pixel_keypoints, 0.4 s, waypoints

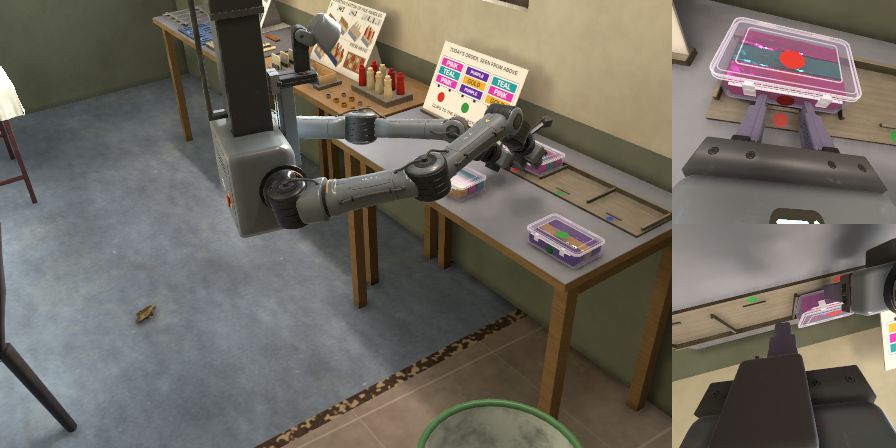R 580 -176 1956, 52 32 79, -63 -49 61, 0. L 567 -191 2131, 74 18 65, 53 43 -73, 44. Base. Camera 1857, -6 -84 -54

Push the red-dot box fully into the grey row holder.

R686383500701410500695406500 L656395502686413501671402501 B500500500
